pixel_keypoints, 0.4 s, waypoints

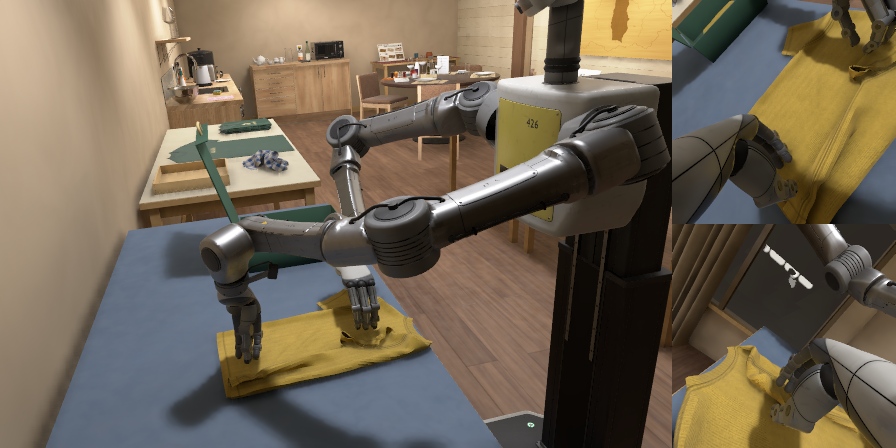R 70 213 1143, 13 99 -3, 16 -5 -99, 24, tips 15 30 134, 25 71 135, 6 70 135, -11 71 131. L -173 261 1047, 6 99 -10, -2 -10 -99, 24, tips 15 -31 134, 25 -71 135, 6 -71 135, -11 -71 131. Base. Camera 649, -7 -93 -36

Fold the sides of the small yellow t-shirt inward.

R517540508519612532523623528t500500500i500499500m500500500r500500500 L406587462413679492412670486t500500500i500500500m500500500r500499500 B500500500
